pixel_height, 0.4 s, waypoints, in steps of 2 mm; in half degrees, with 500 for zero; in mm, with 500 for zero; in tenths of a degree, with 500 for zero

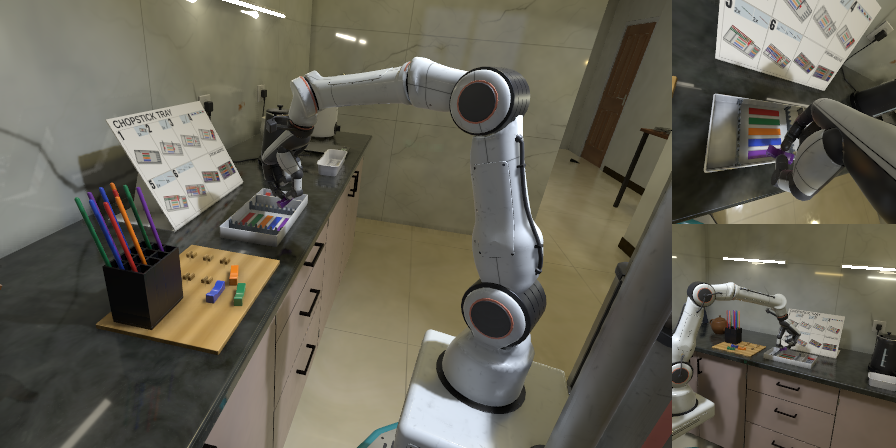R -103 380 961, 21 97 -11, -69 23 69, 3, tips 24 47 155, 26 78 157, 9 64 89, -14 61 80, -31 59 73. Base. Camera 1309, 4 42 91, 100 -9 0

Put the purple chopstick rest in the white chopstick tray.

R297189457500457491497t501509496i501492495m500500501r499500500l501500500 B500500500
